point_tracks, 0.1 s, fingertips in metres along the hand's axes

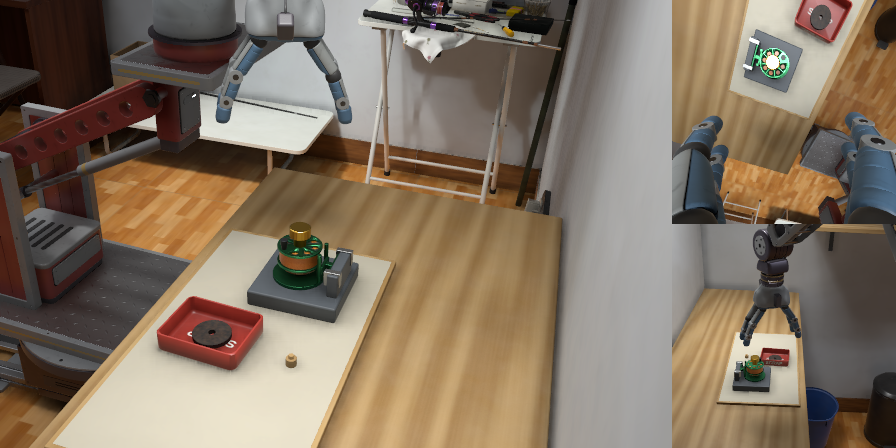R -64 -145 904, -5 86 51, -99 1 -10, 126, tips 18 -74 147, 18 74 147, -18 74 147, -18 -74 147. Base. Camera 561, 4 -86 -51
0: (284.1, 8.8, 0.843)
1: (341.5, 106.8, 0.911)
2: (223.8, 105.7, 0.897)
3 thumb: (0.018, -0.074, 0.147)
4 index: (0.018, 0.074, 0.147)
5 middle: (-0.018, 0.074, 0.147)
6 ring: (-0.018, -0.074, 0.147)
base: (0.000, 0.000, 0.000)

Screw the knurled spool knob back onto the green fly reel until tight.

done
